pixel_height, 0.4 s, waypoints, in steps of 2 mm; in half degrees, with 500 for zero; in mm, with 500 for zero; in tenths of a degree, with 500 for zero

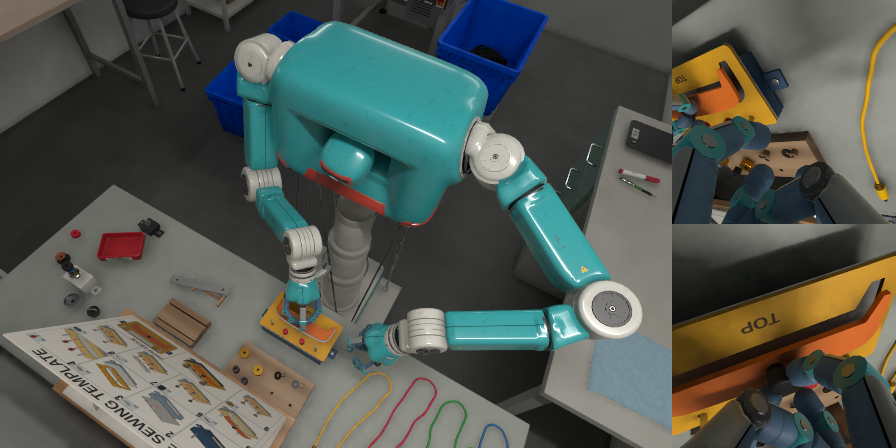R -9 948 341, 3 86 -51, 6 -51 -86, 0, tips 0 24 85, 11 0 120, 0 18 123, -11 0 120. L 116 890 256, -46 88 8, 87 47 -15, 0, tips 0 -23 85, 20 0 123, 0 -18 123, -20 0 123. Base. Camera 1855, 6 83 55, 100 -8 0

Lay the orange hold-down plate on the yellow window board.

R302321450501499500500t500500500i483500489m500500500r516500490 L358350483t500500499i500500500m500500500r500500500 B500500500
